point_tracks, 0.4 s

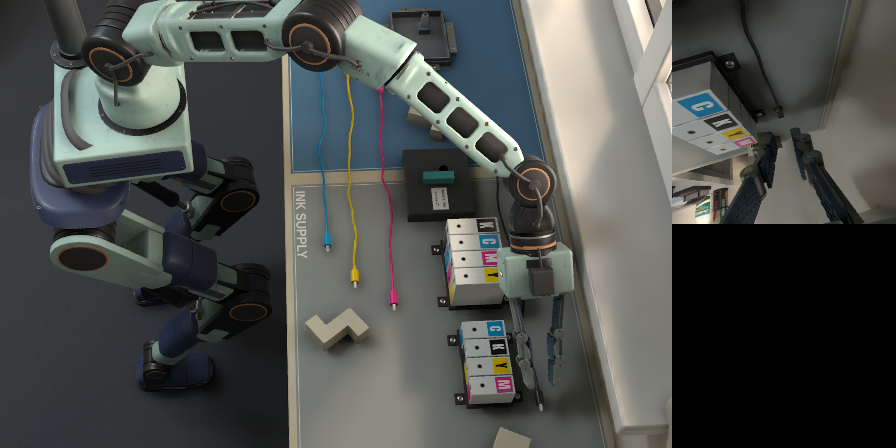R 297 212 1295, 11 97 20, 99 -11 -1, 23. Base. Camera 1275, 0 -54 -84
0: (535.2, 290.3, 1.271)
1: (525.4, 371.5, 1.295)
2: (555.2, 368.4, 1.295)
base: (0.000, 0.000, 0.000)

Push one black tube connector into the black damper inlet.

0: (534.6, 293.0, 1.278)
1: (525.1, 373.7, 1.302)
2: (554.7, 370.5, 1.302)
